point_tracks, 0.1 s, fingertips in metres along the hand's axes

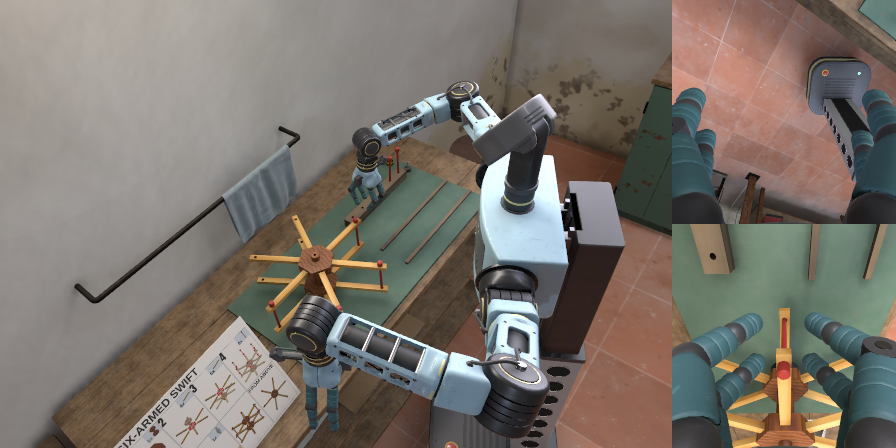R 98 -72 1681, 5 73 68, 76 41 -50, 30, tips 18 -23 131, 19 23 131, -19 23 131, -19 -23 131. L -10 303 985, 11 68 73, 17 -74 66, 112, tips 19 66 131, 19 -66 131, -19 -66 131, -19 66 131. Base. Camera 1404, -11 -68 -73
0: (365.9, 169.6, 1.599)
1: (359.8, 197.1, 1.693)
2: (372.5, 203.3, 1.668)
3 thumb: (0.018, -0.023, 0.131)
4 index: (0.019, 0.023, 0.131)
5 middle: (-0.019, 0.023, 0.131)
6 ring: (-0.019, -0.023, 0.131)
10: (320.7, 355.3, 0.898)
11: (335.5, 355.5, 1.028)
12: (322.7, 422.7, 0.942)
13 thumb: (0.019, 0.066, 0.131)
14 index: (0.019, -0.066, 0.131)
15 middle: (-0.019, -0.066, 0.131)
16 ring: (-0.019, 0.066, 0.131)
base: (0.000, 0.000, 0.000)

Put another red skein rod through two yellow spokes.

0: (365.2, 169.5, 1.596)
1: (359.8, 197.1, 1.690)
2: (371.2, 203.1, 1.666)
3 thumb: (0.018, -0.019, 0.131)
4 index: (0.019, 0.020, 0.131)
5 middle: (-0.019, 0.019, 0.131)
6 ring: (-0.019, -0.019, 0.131)
10: (320.7, 355.3, 0.898)
11: (335.4, 355.5, 1.028)
12: (322.6, 422.7, 0.942)
